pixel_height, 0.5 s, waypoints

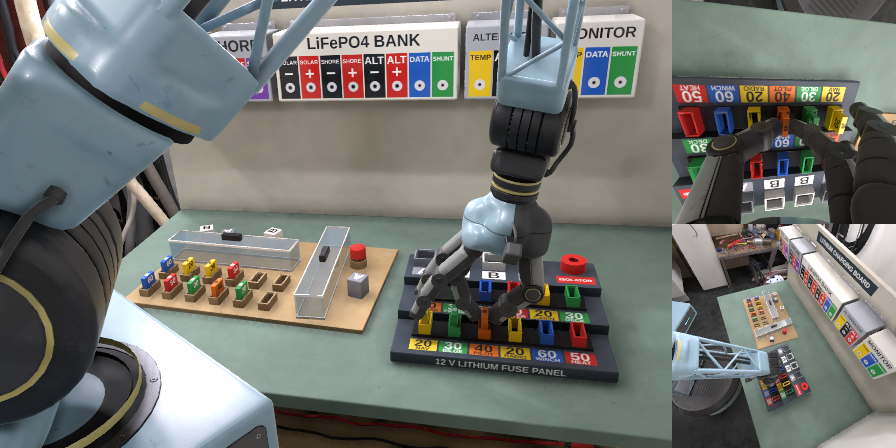R 186 460 700, -14 99 3, -96 -14 24, 6, tips 0 -14 175, 30 94 177, 0 15 178, -30 94 177. Camera 527, -3 41 91, 100 6 0

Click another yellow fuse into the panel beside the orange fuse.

R486308067500500500508t500494501i500517491m500503500r500517491
